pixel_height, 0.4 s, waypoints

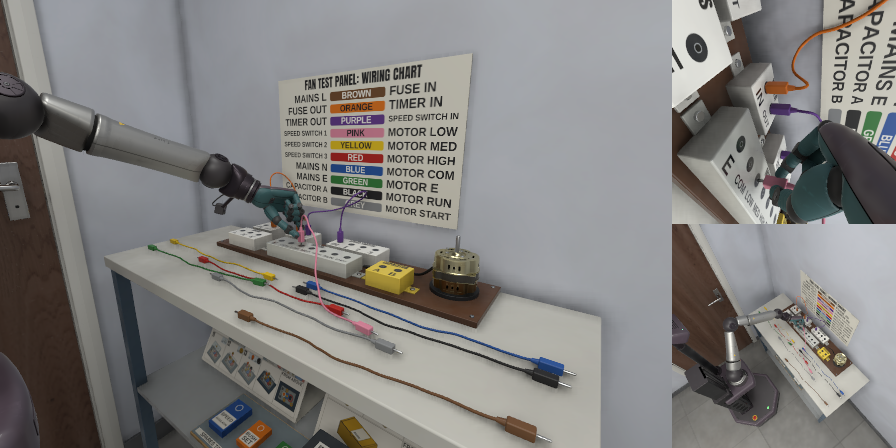R -92 223 781, 60 68 -42, 61 -4 79, 0, tips 14 35 124, 16 57 126, 7 44 63, -10 42 56, -22 41 51. Base. Camera 302, 0 25 97, 100 0 0

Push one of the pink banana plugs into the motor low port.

R297234073500500500499t505530486i506469484m500501500r500500500l500501500 B500500500
